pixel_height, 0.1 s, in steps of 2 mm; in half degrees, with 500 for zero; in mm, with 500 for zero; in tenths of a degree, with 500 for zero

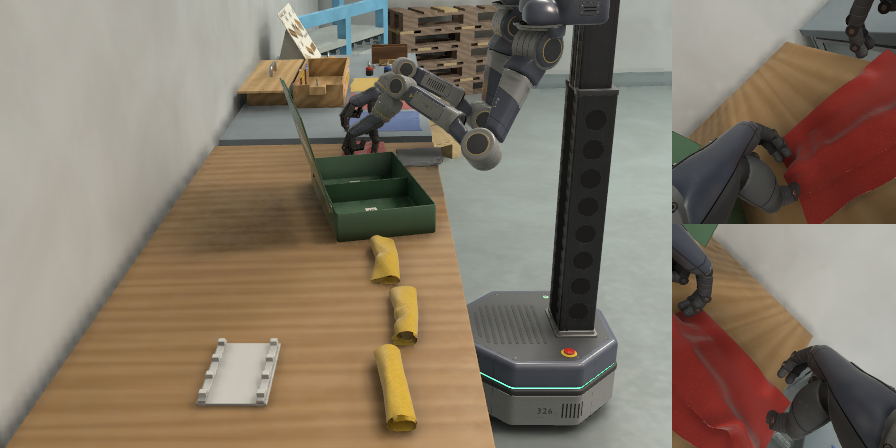R 42 649 2339, -23 97 -5, -95 -24 -21, 45, tips 15 17 125, 24 77 125, 6 77 125, -10 40 66, -22 39 60. L 51 675 2129, -2 100 0, 99 2 -16, 35, tips 15 -22 124, 23 -72 125, 6 -72 125, -10 -40 66, -21 -39 60. Base. Camera 1542, -1 38 92, 100 4 0

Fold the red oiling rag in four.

R356128446500500500499t500500500i500500500m500500500r500500500l500500500 L361157431500500500501t500500500i500500500m500500500r500500500l500500500 B500500500
